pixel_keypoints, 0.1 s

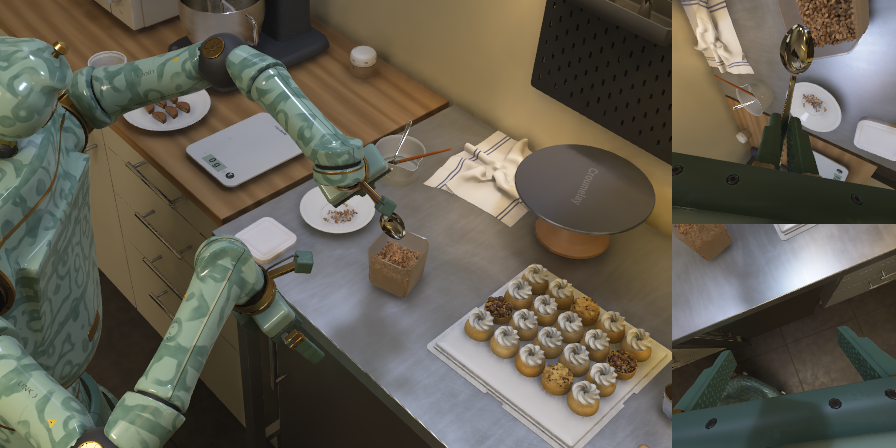R -62 157 1354, 41 47 78, 52 58 -63, 110. L 50 -64 1555, 23 15 96, -83 55 11, 8. Camera 1195, 2 -74 -68

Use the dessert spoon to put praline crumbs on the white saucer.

R421605500437611501481698499 L504414502516456498526446500
